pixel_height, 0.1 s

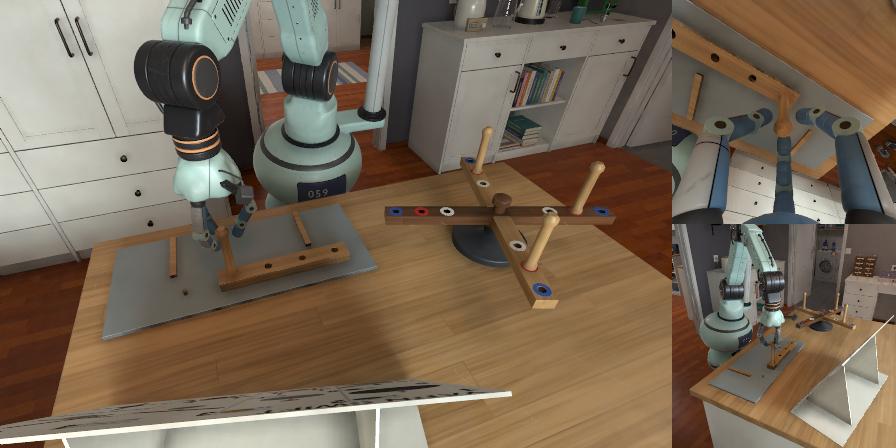R -189 389 461, 0 100 1, -94 0 -34, 32, tips 0 -24 147, 21 12 146, -21 12 147. Base. Camera 515, 0 63 78, 100 0 0

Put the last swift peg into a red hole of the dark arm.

R224245098500500500487t500505500i493496500m504497500
